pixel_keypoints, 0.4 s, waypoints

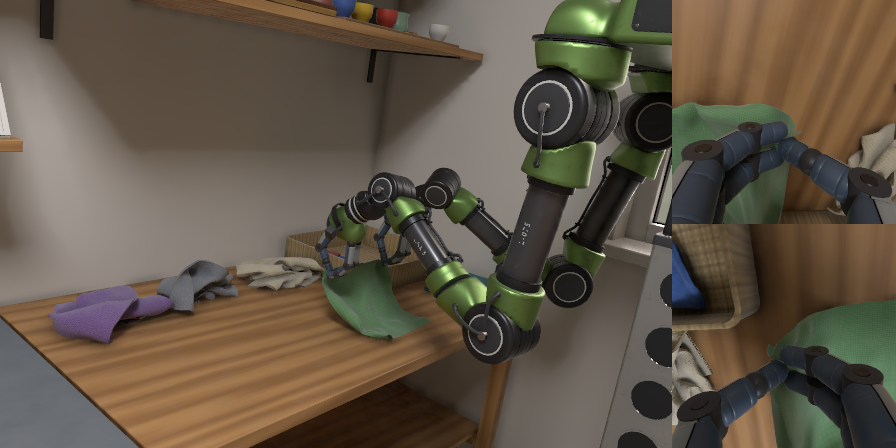R 123 85 1475, -29 88 37, 68 46 -57, 0, tips 0 -5 142, 12 5 145, -12 6 145. L -11 102 1318, -30 88 37, -79 -44 42, 0, tips 0 4 140, 12 -6 144, -12 -6 144. Base. Camera 533, 13 -96 -23

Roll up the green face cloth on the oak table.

R574451483550508490556516491t500517490i500486493m500484492 L519457482494521490500530491t500486493i500512494m500513494 B500500500
